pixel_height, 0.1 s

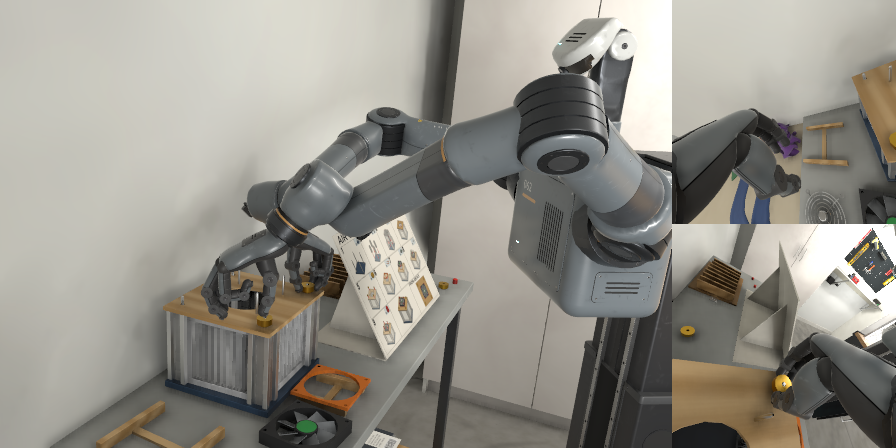R -30 504 1222, 0 100 0, 80 0 60, 21, tips 16 27 123, 25 64 125, 6 64 124, -13 40 64. L -118 414 896, 0 100 0, 100 0 9, 44, tips 17 -16 124, 26 -77 125, 6 -77 124, -13 -40 67. Base. Camera 697, 2 29 96, 100 -6 0

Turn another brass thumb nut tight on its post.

R306282194499553500485t504527491i499485495m500487495r500500497 L242306283500500500501t500501500i500500500m500500500r500500500 B500500500
